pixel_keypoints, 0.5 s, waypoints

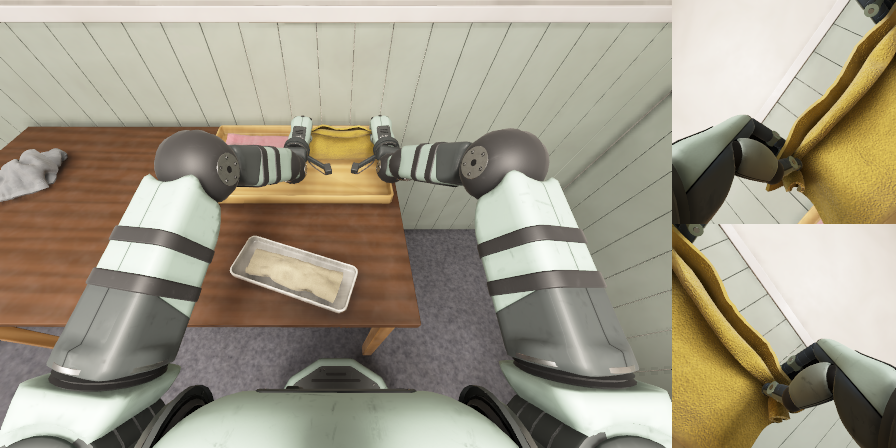R 111 -274 728, 0 -29 96, -8 -95 -29, 3, tips 17 26 104, 19 43 106, 3 41 107, -10 37 102. L -81 -272 726, 1 -29 96, -9 95 29, 3, tips 14 -30 104, 18 -46 107, 2 -46 108, -11 -39 103. Base. Head 0 55. Camera 622, 0 -57 -82

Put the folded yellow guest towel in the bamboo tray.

R540367582534372566534364569t500535482i496475486m501487492r500497498 L469368583473373567474365570t504465480i498525488m502516491r501500500 B500500500
